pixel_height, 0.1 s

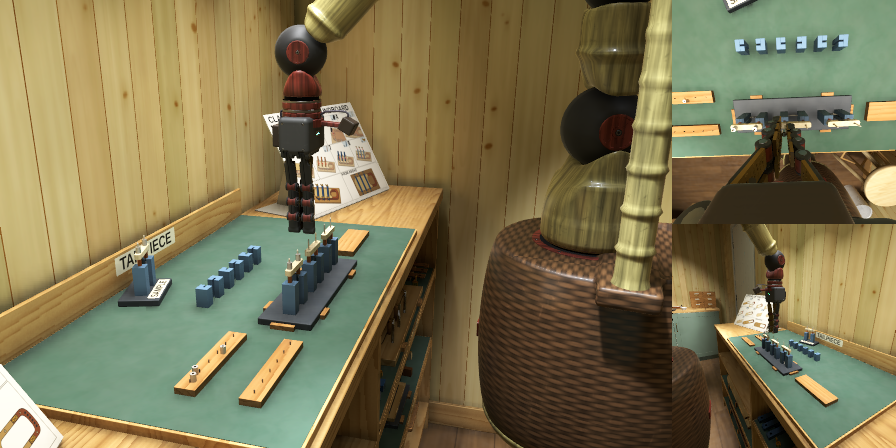R -56 291 974, 0 100 0, 27 0 96, 7. Camera 444, 0 29 96, 100 0 0

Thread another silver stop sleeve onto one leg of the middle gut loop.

R303223147500500500493
